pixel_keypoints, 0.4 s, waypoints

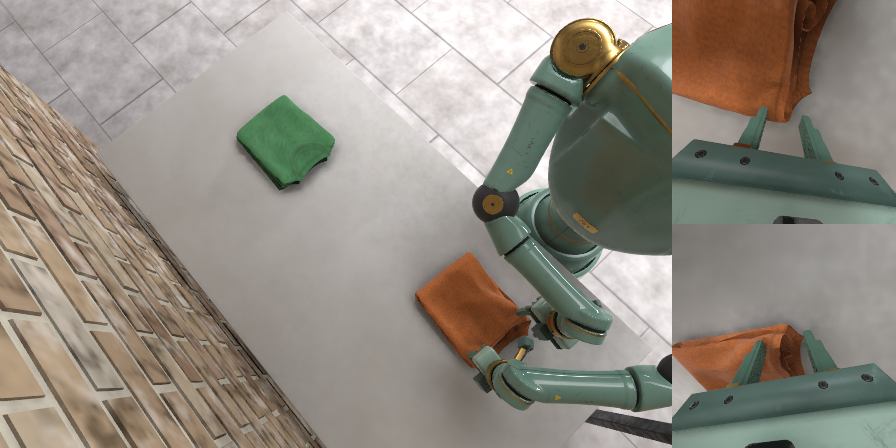R 466 237 1091, -11 22 97, 60 79 -11, 53. L 339 332 1073, -4 13 99, 61 79 -8, 45. Base. Camera 1979, -6 -30 -95

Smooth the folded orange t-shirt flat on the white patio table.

R717645520679629518699665517 L660722518648725516631692516 B500500500
